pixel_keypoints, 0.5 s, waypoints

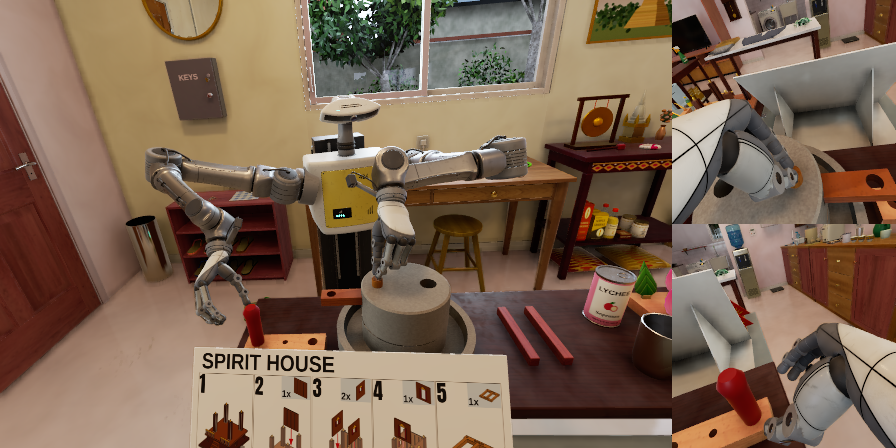R -240 197 746, 62 78 -11, -60 37 -71, 56, tips 13 15 134, 25 87 136, 7 87 135, -11 87 131. L 90 99 667, -23 94 27, -29 -33 90, 0, tips 17 -42 134, 19 -58 134, 7 -47 73, -11 -44 65. Base. Camera 570, -7 -91 -41

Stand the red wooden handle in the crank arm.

R376572487420619490390649482t500500500i500499500m500500500r500499500 L607467546576534557587548521t497522500i498477501m500501508r500501506 B500500500
